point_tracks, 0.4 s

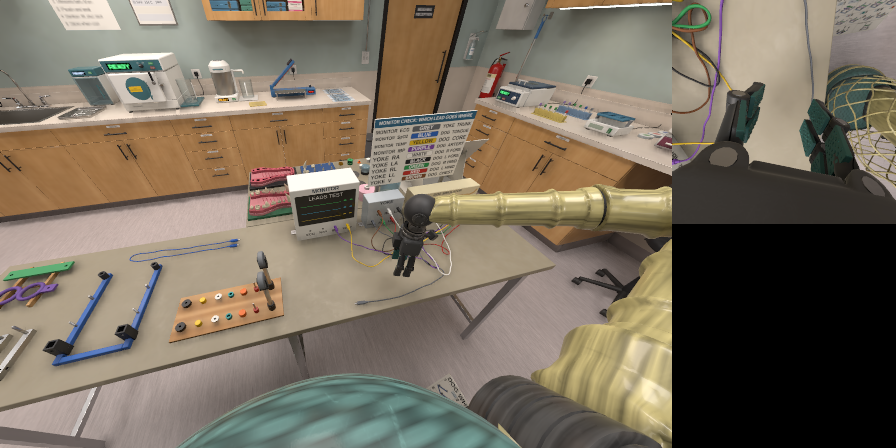R 218 133 751, -3 73 68, -11 67 -73, 58. Base. Head -16 42. Camera 1515, 0 -74 -67
0: (409.2, 238.1, 0.669)
1: (398.8, 253.6, 0.779)
2: (401.3, 272.5, 0.722)
base: (0.000, 0.000, 0.000)
head: (-0.280, 0.732)

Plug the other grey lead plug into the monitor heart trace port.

0: (384.6, 259.7, 0.635)
1: (374.2, 273.5, 0.744)
2: (381.0, 294.7, 0.686)
head: (-0.278, 0.731)
